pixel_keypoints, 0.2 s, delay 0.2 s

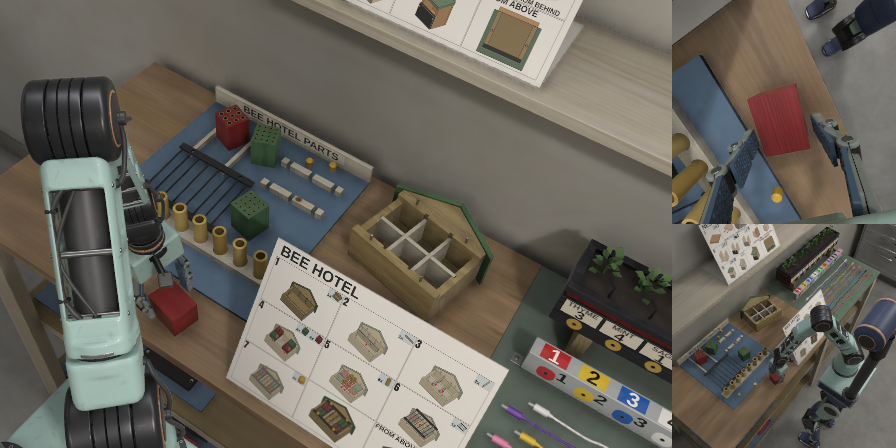R -316 132 1328, 0 59 81, -71 57 -41, 73. Base. Camera 1201, 9 -62 -78

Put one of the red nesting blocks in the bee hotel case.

R305535522348581507308625506 B500500500
